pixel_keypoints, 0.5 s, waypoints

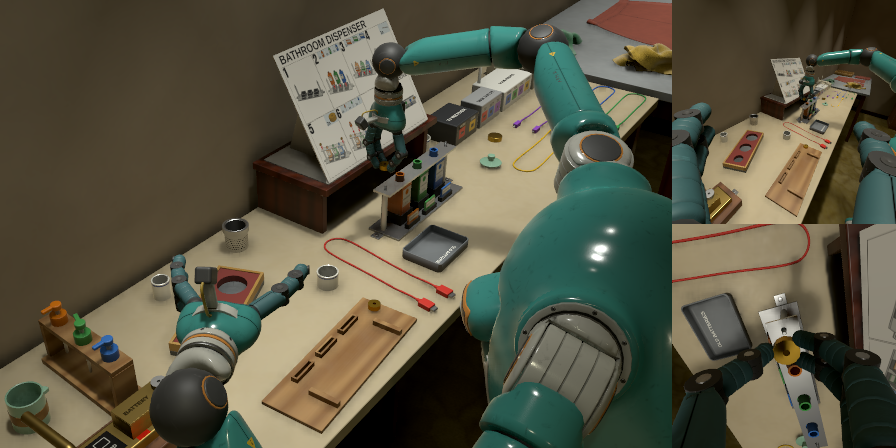R 108 -134 1659, 0 84 55, -66 -42 63, 17, tips 0 -17 145, 12 16 147, -12 18 147. L -117 59 916, 9 -48 87, 100 1 -10, 126, tips 0 75 145, 12 -74 147, -12 -74 147. Base. Camera 969, 0 -84 -54

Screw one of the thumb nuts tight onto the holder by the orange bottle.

R550342504552418507544413501t500507498i500495498m500493498 L381661500 B500500500
